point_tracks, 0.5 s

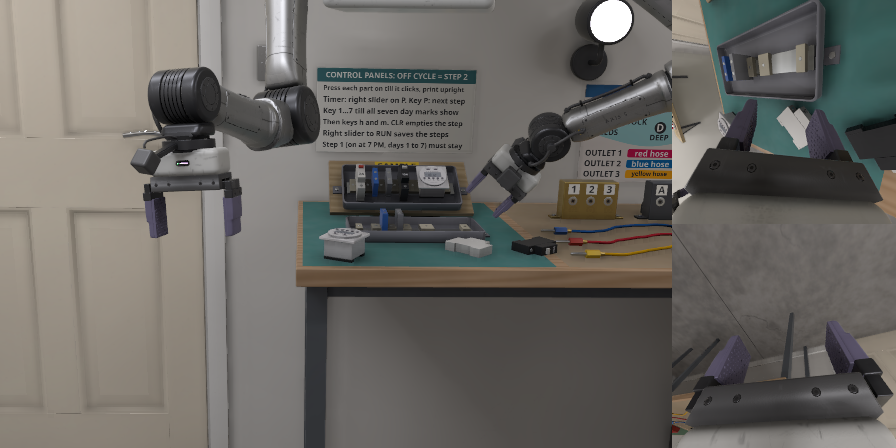R -189 3 978, 5 99 14, -98 3 18, 94. L 299 -53 1446, -57 63 53, 73 68 -3, 61. Base. Camera 377, 2 -97 -24
0: (187.4, 135.7, 0.961)
1: (235.0, 224.3, 0.967)
2: (154.7, 226.5, 0.988)
10: (527.9, 155.4, 1.382)
11: (500.5, 210.5, 1.445)
12: (470.3, 182.7, 1.447)
base: (0.000, 0.000, 0.000)

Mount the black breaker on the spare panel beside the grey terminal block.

0: (187.2, 135.7, 0.961)
1: (234.9, 224.3, 0.967)
2: (154.5, 226.5, 0.988)
10: (566.5, 170.1, 1.337)
11: (538.4, 212.7, 1.434)
12: (506.6, 200.2, 1.401)
